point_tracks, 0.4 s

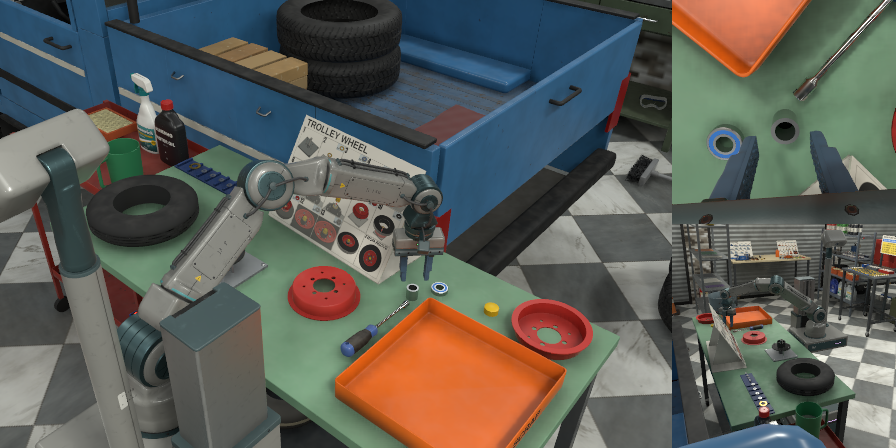R 185 120 1568, -1 82 57, -100 3 -7, 44. Base. Camera 1939, 1 -82 -57
0: (418.0, 232.2, 1.500)
1: (427.1, 273.3, 1.570)
2: (400.3, 274.2, 1.566)
base: (0.000, 0.000, 0.000)

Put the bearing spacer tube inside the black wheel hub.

0: (417.9, 234.6, 1.505)
1: (427.1, 275.4, 1.575)
2: (400.4, 276.4, 1.571)
base: (0.000, 0.000, 0.001)
